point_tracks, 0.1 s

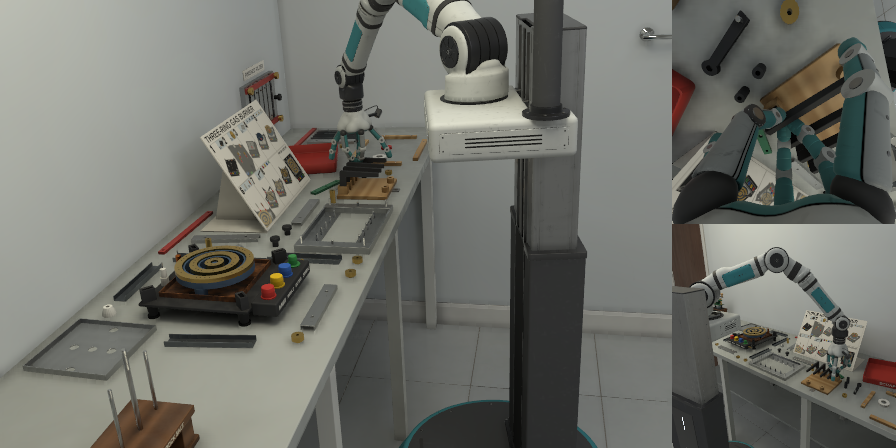R 67 -200 2228, 11 93 36, -25 38 -89, 4, tips 0 -10 146, 90 -30 145, 6 8 147, -6 8 146, -90 -29 145. Base. Camera 735, -8 -92 -37
0: (353.0, 118.5, 2.184)
1: (357.8, 156.0, 2.239)
2: (356.0, 158.4, 2.217)
3: (0.000, -0.010, 0.146)
4: (0.090, -0.030, 0.145)
5: (0.006, 0.008, 0.147)
6: (-0.006, 0.008, 0.146)
7: (-0.090, -0.029, 0.145)
base: (0.000, 0.000, 0.000)

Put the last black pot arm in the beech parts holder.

0: (352.9, 119.8, 2.185)
1: (357.6, 157.4, 2.238)
2: (356.1, 159.4, 2.220)
3: (0.000, 0.009, 0.133)
5: (-0.004, -0.005, 0.136)
6: (0.004, -0.005, 0.136)
7: (-0.089, -0.029, 0.145)
